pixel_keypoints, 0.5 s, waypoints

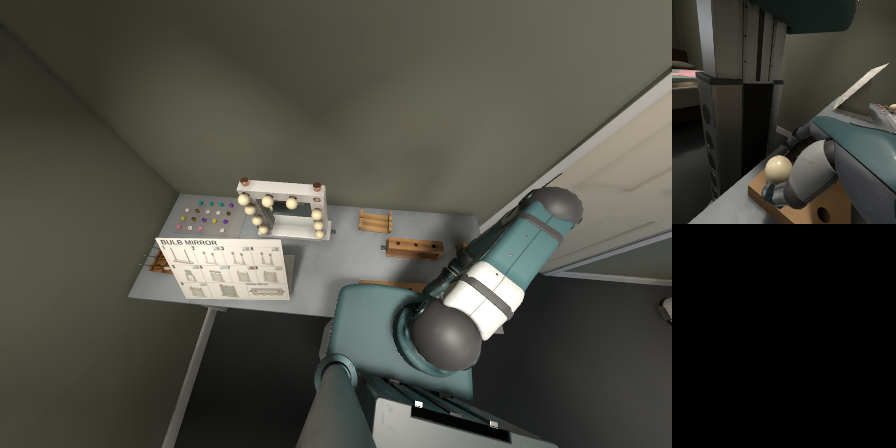R 354 318 846, -3 89 45, -97 7 -22, 46, tips 15 16 124, 21 76 125, 4 77 126. Base. Head 12 62. Camera 948, 0 -47 -88

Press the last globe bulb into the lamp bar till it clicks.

R599587501599622500585626503t500506500i500495500m500494499 B500500500
